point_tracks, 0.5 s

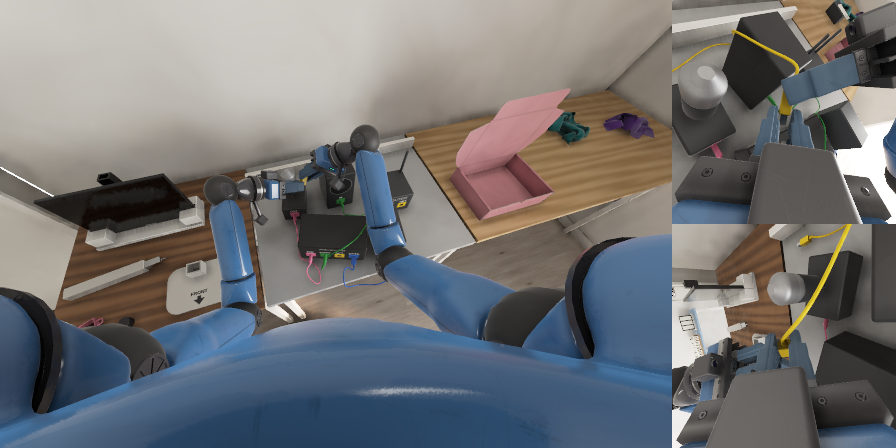R -93 -151 695, -74 24 63, 67 13 73, 16. L -118 -118 692, 70 -18 69, 71 28 -65, 15. Base. Camera 780, 0 -49 -87
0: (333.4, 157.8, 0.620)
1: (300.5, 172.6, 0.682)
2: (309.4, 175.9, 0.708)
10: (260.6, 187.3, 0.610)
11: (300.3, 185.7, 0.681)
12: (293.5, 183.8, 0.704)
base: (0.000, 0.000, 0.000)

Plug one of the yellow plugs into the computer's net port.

0: (333.4, 158.0, 0.620)
1: (302.5, 173.4, 0.688)
2: (307.5, 175.3, 0.703)
10: (257.5, 187.7, 0.604)
11: (299.6, 186.6, 0.669)
12: (289.5, 183.7, 0.704)
